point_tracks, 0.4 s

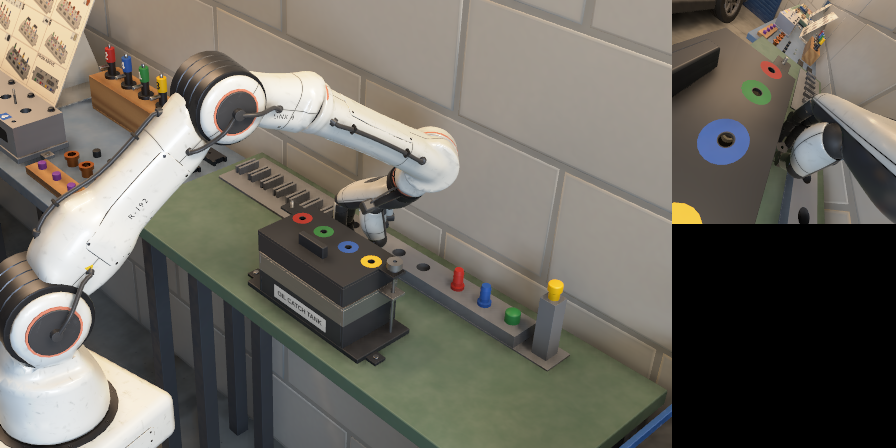R 43 60 1801, -2 84 55, -61 -45 66, 14, tips 22 50 176, 34 85 178, 9 86 177, -15 60 80, -31 59 73. Base. Camera 1059, 2 -84 -54
0: (362.1, 199.7, 1.735)
1: (365.3, 261.5, 1.790)
2: (353.5, 252.6, 1.812)
3: (0.022, 0.050, 0.176)
4: (0.034, 0.085, 0.178)
5: (0.009, 0.086, 0.177)
6: (-0.015, 0.060, 0.080)
7: (-0.031, 0.059, 0.073)
base: (0.000, 0.000, 0.000)

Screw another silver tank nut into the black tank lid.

0: (362.3, 173.3, 1.707)
1: (363.1, 235.1, 1.766)
2: (356.2, 229.8, 1.779)
3: (0.023, 0.070, 0.169)
4: (0.032, 0.075, 0.174)
5: (0.009, 0.075, 0.172)
7: (-0.031, 0.060, 0.072)
